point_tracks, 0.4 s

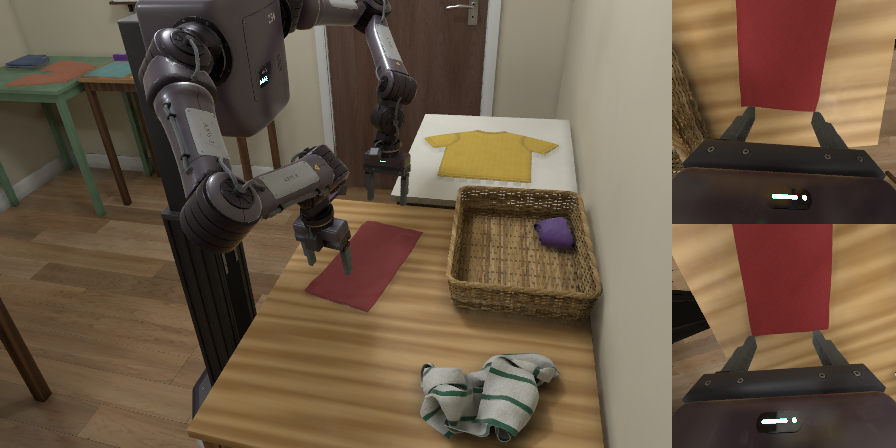R -14 87 1199, 17 76 62, 87 18 -46, 81. L 132 -68 1416, 4 91 42, -87 -17 45, 82. Base. Camera 820, -8 -84 -54
0: (318.3, 221.0, 1.124)
1: (309.1, 257.8, 1.222)
2: (348.9, 267.8, 1.175)
10: (386.0, 152.5, 1.366)
11: (368.2, 193.9, 1.439)
12: (404.1, 199.9, 1.393)
base: (0.000, 0.000, 0.000)

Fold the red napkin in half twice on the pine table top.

0: (322.8, 219.7, 1.116)
1: (311.8, 256.2, 1.215)
2: (352.0, 267.2, 1.170)
10: (389.8, 151.1, 1.357)
11: (370.5, 192.0, 1.431)
12: (406.7, 199.1, 1.387)
